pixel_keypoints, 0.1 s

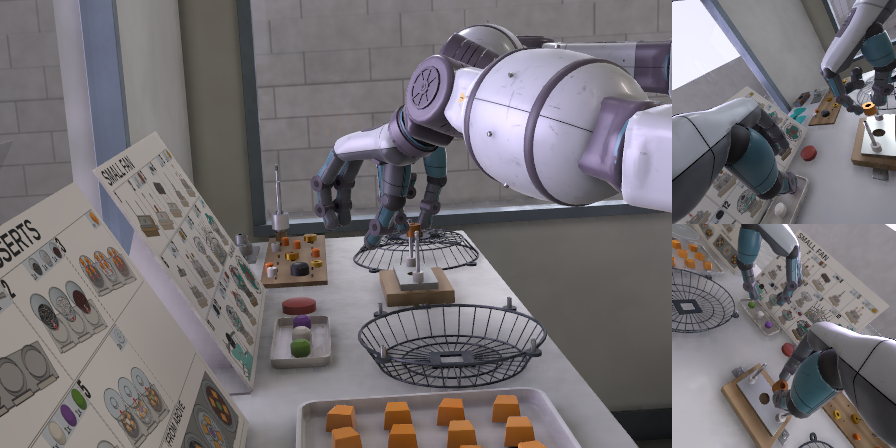R 115 -7 1365, 4 98 19, -89 12 -44, 7, tips 22 38 153, 24 75 155, 9 54 85. L 27 1 1190, -19 88 43, 68 44 -59, 40, tips 22 -28 153, 30 -88 154, 6 -88 154. Base. Camera 386, -5 -98 -20

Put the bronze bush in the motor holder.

R574409505581524504570527506t501508499i501492499m500500500 L538374500534512501505486499t500500500i500501500m500501500 B500500500
